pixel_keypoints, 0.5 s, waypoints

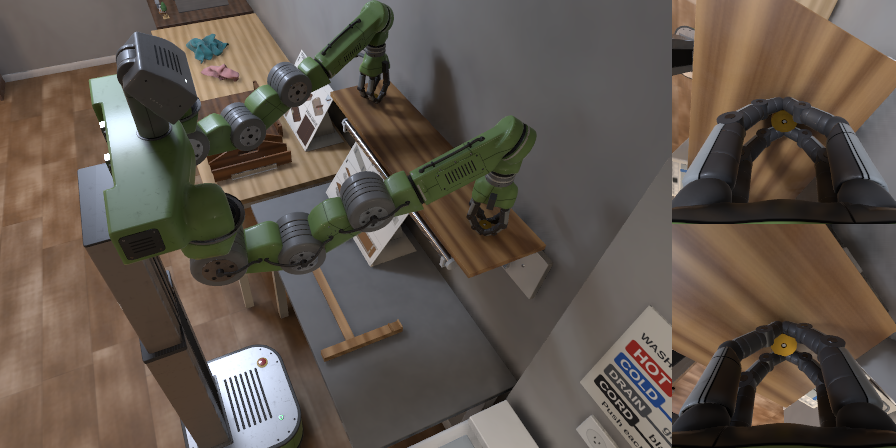R 353 3 1108, 3 67 74, 91 28 -30, 0, tips 19 -6 146, 18 3 146, -18 6 146, -18 -3 146. L 119 -403 1481, 2 67 74, 71 -54 46, 0, tips 19 4 145, 18 -6 145, -18 -5 145, -18 6 146. Base. Camera 2144, 0 -68 -74

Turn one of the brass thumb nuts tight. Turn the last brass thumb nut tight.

R658445500646495503648505496t499512494i500482490m500482491r500517491 L538257499539310495533308505t499491495i500516492m500517491r500482491 B500500500
